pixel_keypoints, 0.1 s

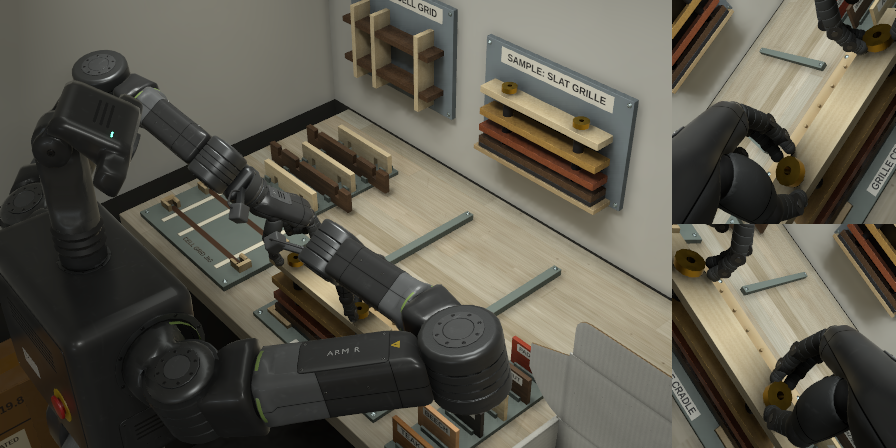R 36 130 1537, 6 79 61, 42 -57 70, 21, tips 16 29 124, 24 64 125, 7 66 125, -10 43 56, -22 42 51. L -69 55 1648, 5 80 60, -98 16 -12, 36, tips 15 -21 124, 24 -72 126, 7 -72 125, -10 -40 66, -22 -39 60. Base. Camera 2040, -6 -79 -61

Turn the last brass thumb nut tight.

R519533500518629504526615496t501514496i498492498m499492497r500499500l501499501 L452461500441553499476542501t500501500i500500500m500500500r500500500l501500500 B500500500
